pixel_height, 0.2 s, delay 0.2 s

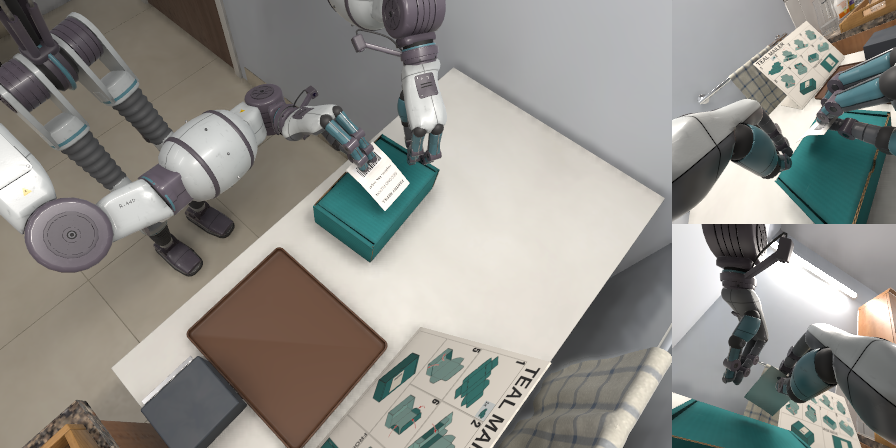R 50 658 466, 73 34 -59, 19 -93 -31, 0, tips 22 50 153, 29 67 154, 6 65 155. L 151 677 491, 5 98 -17, -27 17 95, 0, tips 21 -49 153, 30 -64 154, 6 -63 154. Base. Camera 820, 0 89 45, 100 0 0

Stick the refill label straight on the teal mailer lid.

R364157161500499501500t500509497i500494498m500495498 L414153144t501498499i501502500m500500499 B500500500
